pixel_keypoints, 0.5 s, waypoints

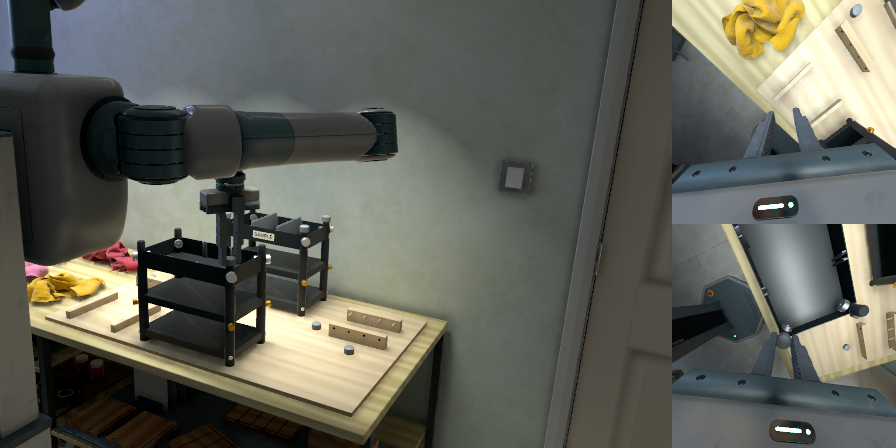R -249 81 1367, -5 96 26, 82 -11 56, 25. L -716 45 1615, -5 96 26, 87 -9 48, 34. Base. Camera 1511, 5 -96 -26

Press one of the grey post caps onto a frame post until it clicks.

R395476501390551505398550495 L241460501254521501233524501 B500500500
